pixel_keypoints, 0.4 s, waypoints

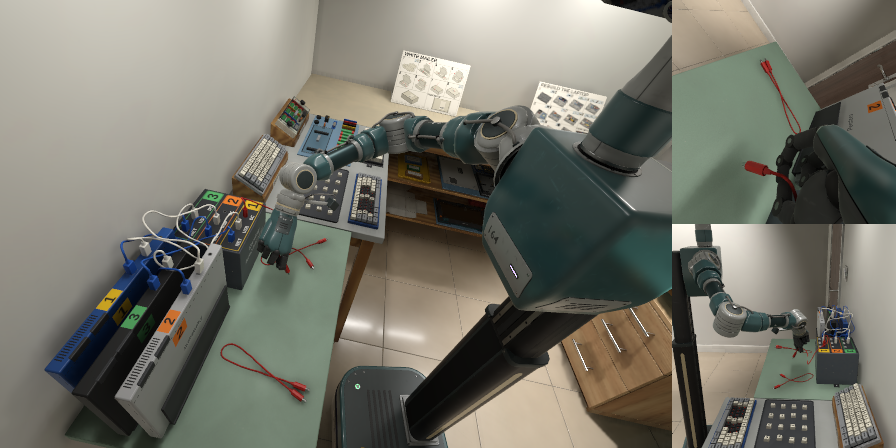R -156 96 788, -40 67 63, -3 68 -73, 0, tips 17 41 106, 23 49 107, 7 45 63, -10 43 56, -22 42 51. Base. Camera 716, 16 -72 -68

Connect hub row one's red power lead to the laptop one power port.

R447553560444590560443599561t501506497i499495497m500500500r500500500l500500500
